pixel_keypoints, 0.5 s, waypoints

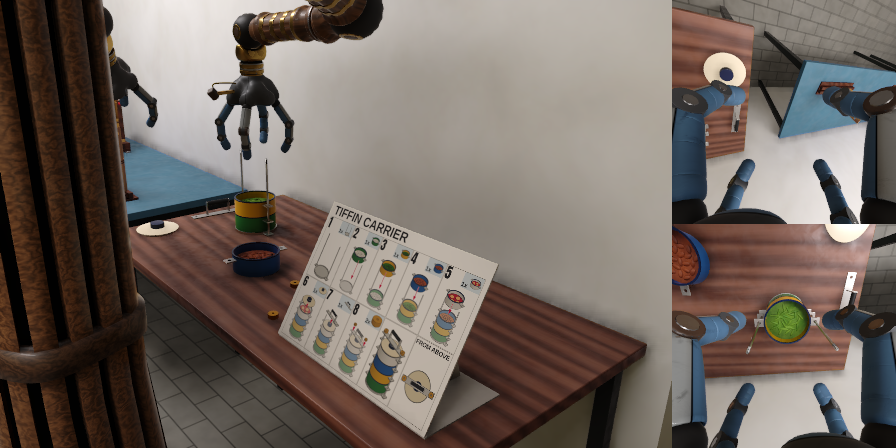R -208 -205 1600, 0 92 39, 15 -38 91, 133, tips 0 -76 179, 76 0 179, 0 77 179, -76 0 179. L -551 -263 1571, -7 64 77, -100 0 -9, 134, tips 0 77 179, 77 0 179, 0 -76 179, -77 0 179. Base. Camera 581, 0 -94 -34

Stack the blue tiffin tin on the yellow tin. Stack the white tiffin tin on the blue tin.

R449352392447441442462377414t500500500i501500500m500500500r500500500 L323325463300407434362378472t500500500i500500500m500500500r499500500 B500500500
